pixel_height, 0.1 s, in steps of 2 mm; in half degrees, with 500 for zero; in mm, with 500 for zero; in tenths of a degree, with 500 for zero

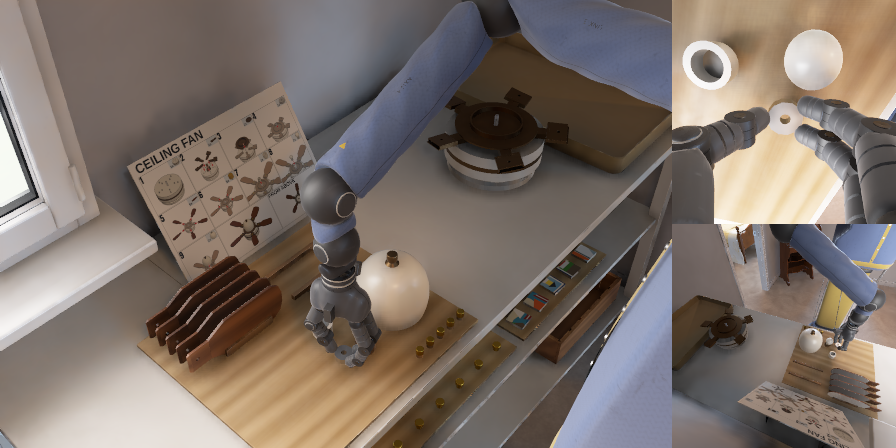R -19 1138 933, 2 100 -1, 90 -2 -44, 25, tips 0 -25 177, 15 22 178, -15 22 178. Base. Camera 1996, -2 66 75, 100 3 0

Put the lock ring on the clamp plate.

R343324458500499500486t500505498i500496499m500496499 B500500500
